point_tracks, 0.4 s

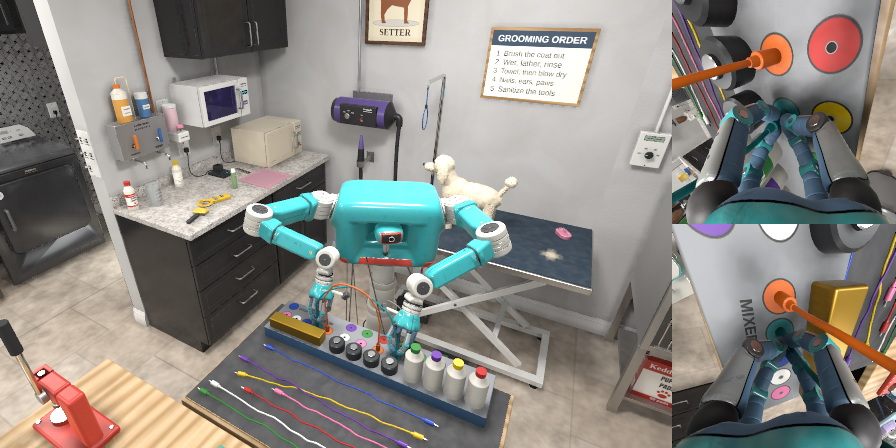R -61 319 1355, -16 97 17, -94 -10 -34, 1, tips 0 -3 122, 10 0 123, 0 11 123, -6 0 122. L 193 394 1242, -31 95 5, -17 -11 98, 3, tips 0 3 120, 15 0 121, 0 -13 122, -5 0 123. Base. Camera 1923, -1 -88 -48
0: (322.5, 283.2, 1.335)
1: (319.9, 316.6, 1.358)
2: (314.2, 316.5, 1.351)
3: (0.000, -0.003, 0.122)
4: (0.010, 0.000, 0.123)
5: (0.000, 0.011, 0.123)
6: (-0.006, 0.000, 0.122)
10: (408.9, 312.9, 1.235)
11: (395.6, 347.4, 1.253)
12: (398.0, 350.5, 1.230)
13: (0.000, 0.003, 0.120)
14: (0.015, 0.000, 0.121)
15: (0.000, -0.013, 0.122)
16: (-0.005, 0.000, 0.123)
base: (0.000, 0.000, 0.000)

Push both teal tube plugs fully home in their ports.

0: (322.3, 283.9, 1.335)
1: (319.7, 317.2, 1.359)
2: (314.1, 317.1, 1.352)
3: (0.000, 0.016, 0.107)
4: (-0.020, 0.000, 0.100)
5: (0.000, -0.020, 0.100)
6: (0.022, 0.000, 0.100)
10: (406.2, 315.0, 1.220)
11: (395.3, 348.5, 1.250)
12: (397.1, 351.9, 1.231)
13: (0.000, -0.024, 0.094)
14: (-0.026, 0.000, 0.083)
15: (0.000, 0.026, 0.082)
16: (0.035, 0.000, 0.075)
